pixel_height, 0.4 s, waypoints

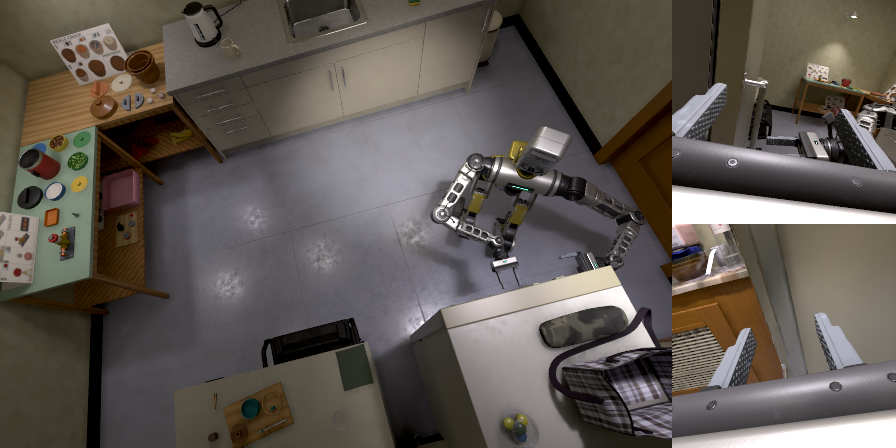R 590 1705 312, 22 12 -97, -98 0 -22, 61. L 769 1545 333, -96 -20 -19, -19 0 98, 110. Base. Camera 1795, -13 93 35, 99 13 0

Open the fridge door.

R515297083503502500500 L568270250 B500500500
